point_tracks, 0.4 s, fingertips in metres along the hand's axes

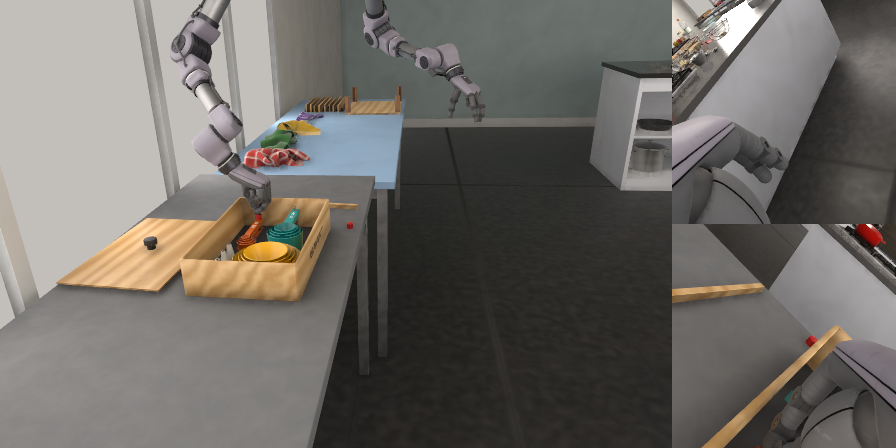R -215 -42 1433, 4 92 38, 99 -9 9, 0, tips 14 42 124, 20 48 124, 5 46 123, -12 42 58, -27 39 52. L 447 -376 1810, 3 92 38, -66 -27 70, 96, tips 15 10 123, 26 -104 125, 5 -104 125, -11 -40 66, -27 -38 59. Base. Camera 573, -4 -92 -38
0: (252.7, 165.8, 1.387)
1: (253.7, 208.1, 1.432)
2: (260.9, 207.5, 1.434)
3 thumb: (0.014, 0.042, 0.124)
4 index: (0.020, 0.048, 0.124)
5 middle: (0.005, 0.046, 0.123)
6 ring: (-0.012, 0.042, 0.058)
7 little: (-0.027, 0.039, 0.052)
10: (465.4, 79.6, 1.764)
11: (449.6, 113.1, 1.850)
12: (477.4, 117.1, 1.769)
13 thumb: (0.015, 0.010, 0.123)
14 index: (0.026, -0.104, 0.125)
15 middle: (0.005, -0.104, 0.125)
16 ring: (-0.011, -0.040, 0.066)
17 little: (-0.027, -0.038, 0.059)
base: (0.000, 0.000, 0.000)

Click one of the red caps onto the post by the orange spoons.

0: (251.7, 166.3, 1.388)
1: (252.2, 208.4, 1.433)
2: (259.5, 207.9, 1.435)
3 thumb: (0.016, 0.039, 0.123)
4 index: (0.021, 0.057, 0.126)
5 middle: (0.005, 0.058, 0.125)
6 ring: (-0.012, 0.040, 0.063)
7 little: (-0.028, 0.038, 0.057)
10: (465.3, 79.2, 1.765)
11: (449.5, 112.7, 1.852)
12: (477.3, 116.7, 1.771)
13 thumb: (0.015, 0.011, 0.123)
14 index: (0.025, -0.104, 0.125)
15 middle: (0.005, -0.103, 0.125)
